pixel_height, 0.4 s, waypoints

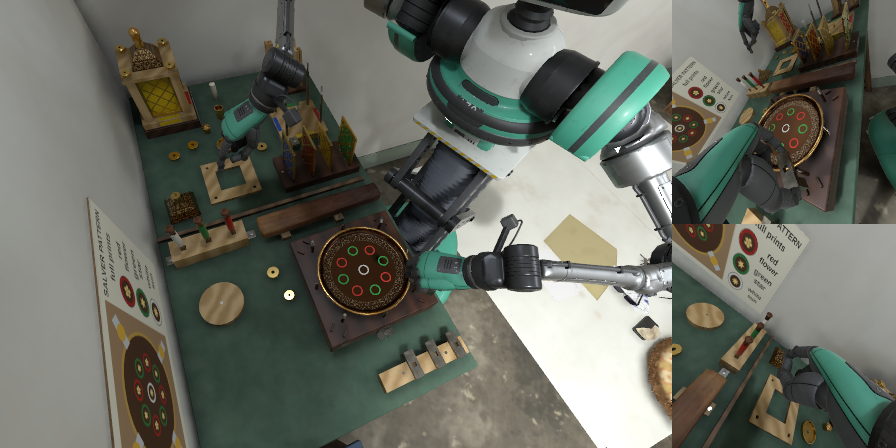R -157 614 523, 0 100 1, -92 0 -39, 0, tips 33 78 95, 28 110 121, 5 40 64, -10 37 58, -22 37 54. L 238 674 262, 0 100 0, 93 0 -37, 35, tips 14 -11 124, 15 -78 125, 6 -45 63, -10 -43 56, -22 -42 51. Base. Camera 805, 7 86 50, 100 -8 0

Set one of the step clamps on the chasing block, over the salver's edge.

R246156191500500500501t500499501i500500500m500500500r500500500l500500500 L422280124500499500485t501480497i502519496m500500500r500500500l501501501 B500500500
